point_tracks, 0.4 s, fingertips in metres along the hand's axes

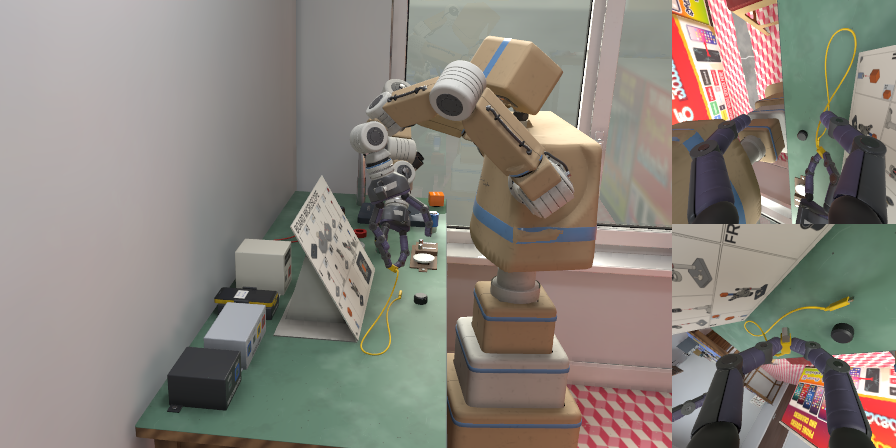R 137 98 1814, -11 94 -34, 76 30 58, 5, tips 0 -9 144, 0 13 145. L 156 29 1630, 36 92 17, -91 31 27, 83, tips 0 51 146, 0 -48 147. Base. Camera 785, 1 -94 -33
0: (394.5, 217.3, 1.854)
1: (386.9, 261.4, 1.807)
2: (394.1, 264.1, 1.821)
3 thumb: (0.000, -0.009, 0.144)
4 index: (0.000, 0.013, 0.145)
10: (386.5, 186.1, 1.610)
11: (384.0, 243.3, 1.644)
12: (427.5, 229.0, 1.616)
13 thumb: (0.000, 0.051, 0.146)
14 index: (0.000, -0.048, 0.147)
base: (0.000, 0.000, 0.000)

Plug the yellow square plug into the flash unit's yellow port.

0: (393.0, 205.3, 1.810)
1: (396.7, 247.4, 1.744)
2: (399.7, 250.5, 1.760)
3 thumb: (0.000, 0.022, 0.123)
4 index: (0.000, -0.033, 0.110)
10: (379.3, 192.5, 1.597)
11: (391.2, 246.5, 1.634)
12: (421.4, 224.3, 1.642)
13 thumb: (0.000, 0.039, 0.146)
14 index: (0.000, -0.038, 0.147)
